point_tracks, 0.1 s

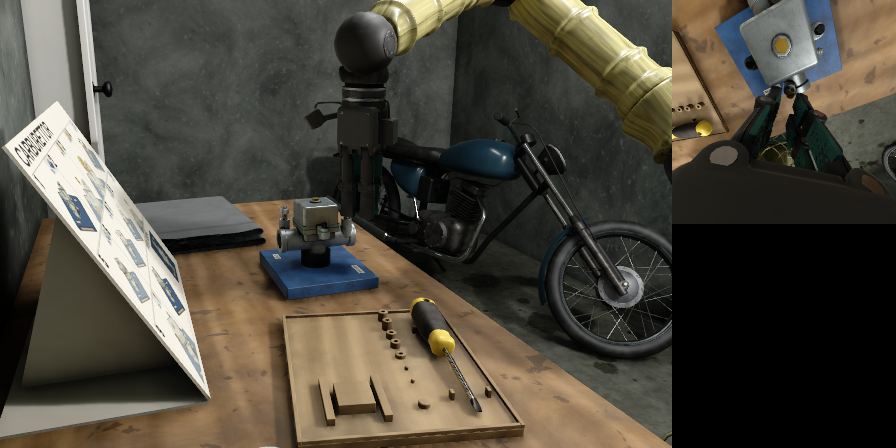R 37 -31 903, -2 96 29, 34 -26 90, 18. Camera 1164, 1 -96 -28
0: (362.0, 122.7, 0.869)
1: (355.8, 205.6, 0.886)
2: (363.4, 199.7, 0.920)

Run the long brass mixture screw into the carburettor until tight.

0: (363.1, 121.4, 0.878)
1: (362.0, 204.2, 0.891)
2: (359.5, 197.2, 0.932)
